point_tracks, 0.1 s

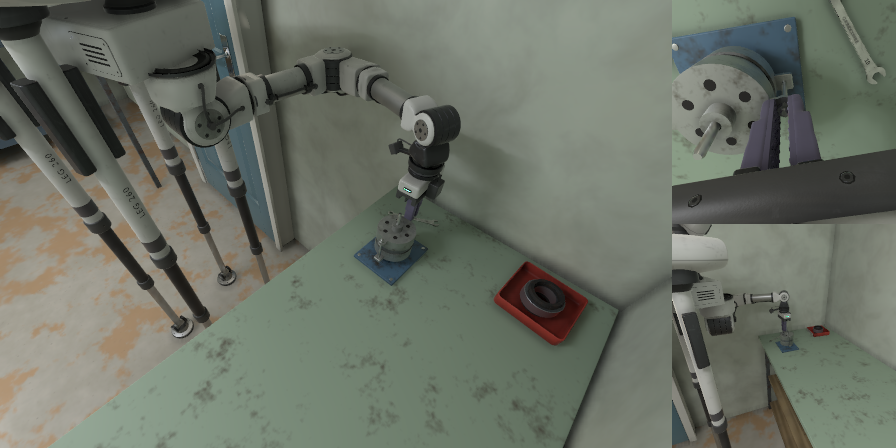R 177 -27 727, -2 67 74, 65 -55 52, 9. Base. Camera 624, 1 -68 -74
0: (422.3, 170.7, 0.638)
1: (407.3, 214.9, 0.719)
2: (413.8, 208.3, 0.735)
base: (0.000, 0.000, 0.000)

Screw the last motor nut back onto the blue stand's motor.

0: (422.9, 170.7, 0.638)
1: (406.3, 216.8, 0.715)
2: (415.6, 206.5, 0.739)
